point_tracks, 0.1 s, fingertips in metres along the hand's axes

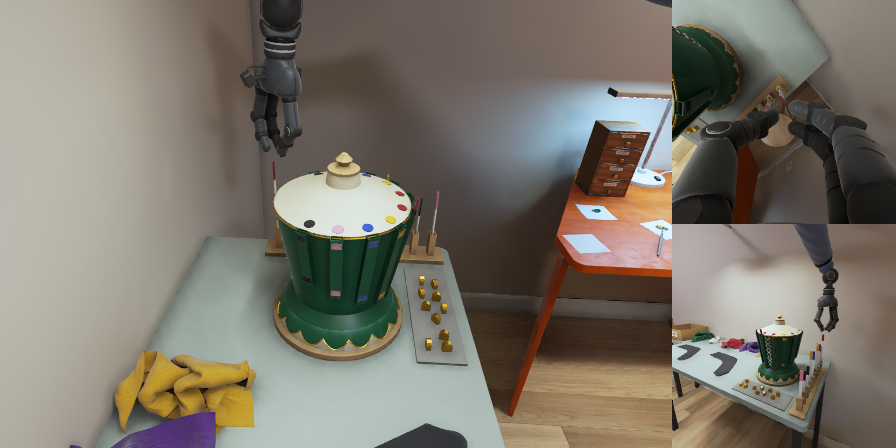R -125 -171 947, -10 85 52, -64 -45 62, 13, tips 0 -18 177, 15 17 178, -15 17 178. Base. Camera 619, 3 -85 -52
0: (277.7, 85.2, 0.885)
1: (280.4, 145.0, 0.937)
2: (271.8, 139.9, 0.957)
3 thumb: (0.000, -0.018, 0.177)
4 index: (0.015, 0.017, 0.178)
5 middle: (-0.015, 0.017, 0.178)
base: (0.000, 0.000, 0.000)

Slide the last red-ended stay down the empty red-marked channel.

0: (276.7, 90.1, 0.889)
1: (279.4, 149.4, 0.941)
2: (270.9, 144.2, 0.961)
3 thumb: (0.000, -0.019, 0.177)
